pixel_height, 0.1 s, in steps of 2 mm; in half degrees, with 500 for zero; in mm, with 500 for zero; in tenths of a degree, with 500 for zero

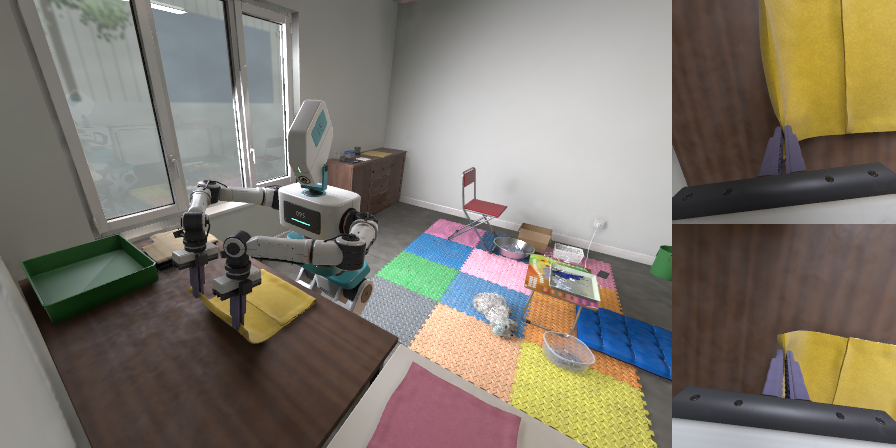R -451 626 777, -7 99 -10, 61 12 78, 5. L -272 626 641, -8 99 -10, 60 13 79, 5. Base. Camera 1478, 1 41 91, 100 -3 0

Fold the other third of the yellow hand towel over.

R198290428500500501501 L238320429498500500501 B500500500
